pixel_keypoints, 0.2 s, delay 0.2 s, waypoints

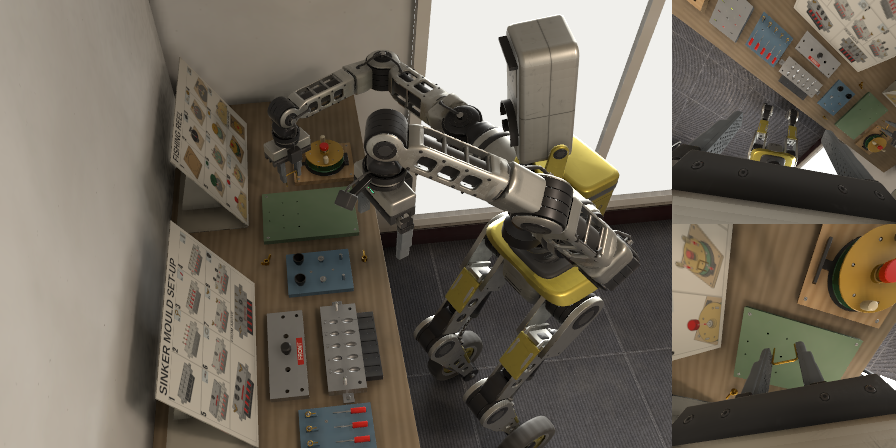R -120 -132 1755, 3 65 76, 82 -45 36, 33. L 79 6 1132, 3 65 76, -50 -64 58, 110. Base. Camera 2166, -3 -65 -76

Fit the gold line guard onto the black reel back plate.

R478345518472394525488398509 L548430500526468500568542500 B500500501
